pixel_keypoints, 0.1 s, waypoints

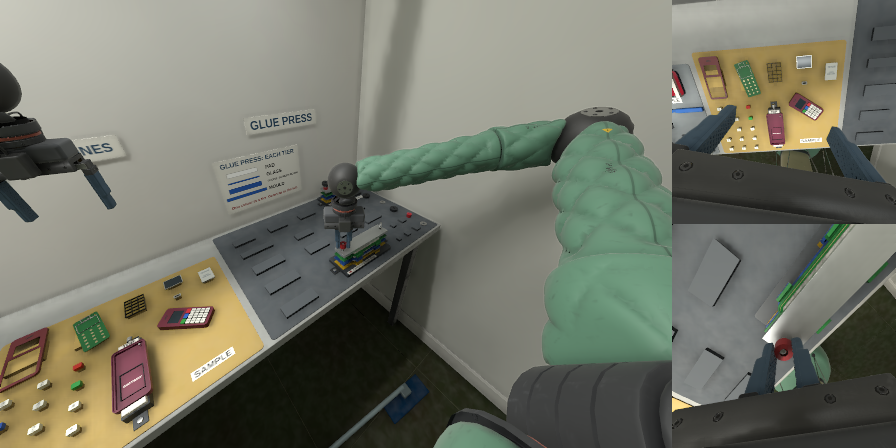R 22 60 686, 0 81 58, 100 -2 3, 20. L -511 -31 431, 0 81 58, 92 -22 31, 110. Base. Camera 551, 0 -81 -59

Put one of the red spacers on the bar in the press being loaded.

R507483509501532509511531508 L183380499276465499189485499 B500500500
